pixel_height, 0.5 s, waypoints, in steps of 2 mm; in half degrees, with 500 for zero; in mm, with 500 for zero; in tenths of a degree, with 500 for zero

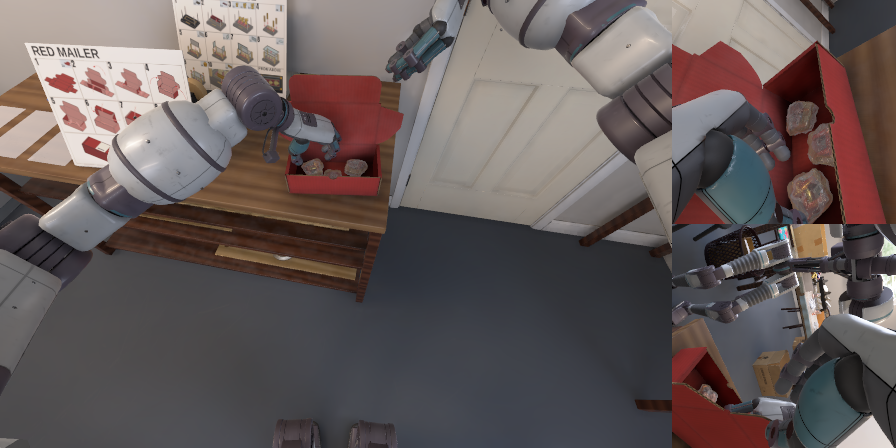R 130 282 581, -68 73 1, -5 -3 -100, 30, tips 21 32 153, 30 83 155, 6 83 154. L -60 491 531, -12 94 31, -94 0 -35, 59, tips 21 -18 153, 30 -97 154, 6 -97 154. Base. Camera 1343, 0 84 54, 100 0 0

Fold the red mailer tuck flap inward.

R397063530t500500500i500500500m500499500 L292148445504536505498t500499500i500500500m500499500 B500500500
